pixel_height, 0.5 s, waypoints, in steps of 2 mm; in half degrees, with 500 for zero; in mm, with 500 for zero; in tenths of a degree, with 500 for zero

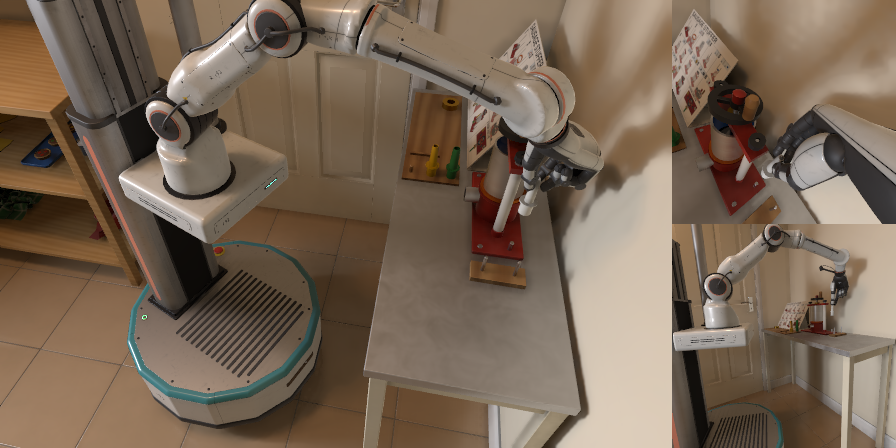R 402 626 731, -4 98 17, 94 -2 34, 8, tips 22 52 177, 34 82 179, 9 80 178, -14 58 90, -31 56 81. Base. Camera 1594, -1 71 70, 100 1 0

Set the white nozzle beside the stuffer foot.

R525212439500500500497t501501500i499499500m500500500r500500501l501500500 B500500500
